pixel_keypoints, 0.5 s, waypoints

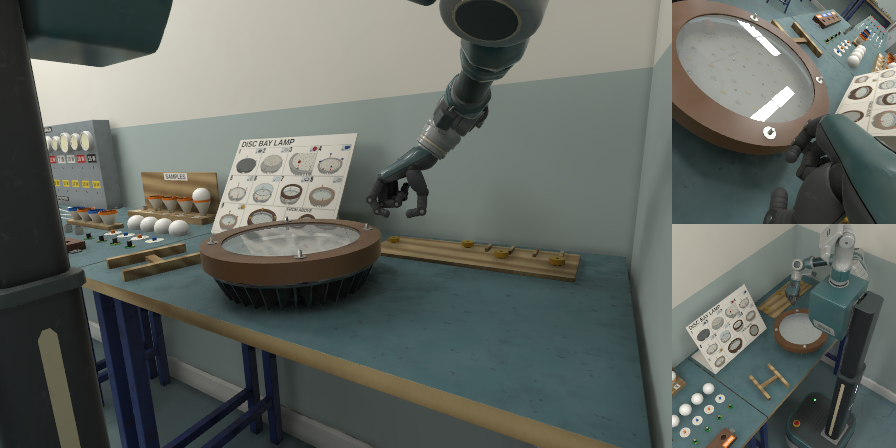R 116 -8 734, 1 99 14, -94 -4 34, 16, tips 17 25 107, 17 69 107, 7 44 73, -10 40 62, -22 40 57. Base. Camera 249, -5 -98 -21

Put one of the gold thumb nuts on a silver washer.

R588402509595499509579497516t500500500i500500500m500500500r500500503l501499503 B500500500
